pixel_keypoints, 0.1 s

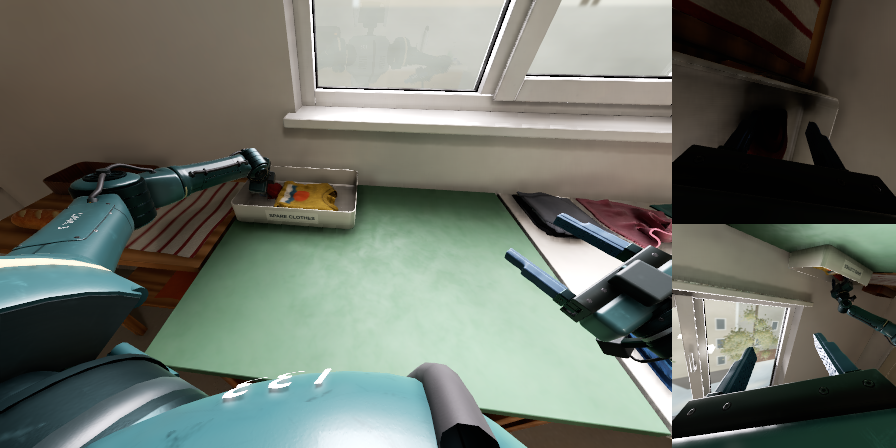R 300 24 328, -42 -60 68, -82 57 -1, 81. L -255 -143 804, -15 10 98, 10 -99 11, 64. Base. Head 22 42. Camera 474, 0 -74 -67

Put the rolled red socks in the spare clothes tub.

R814629501 L421423498429420500426459497 B500500500 E499500
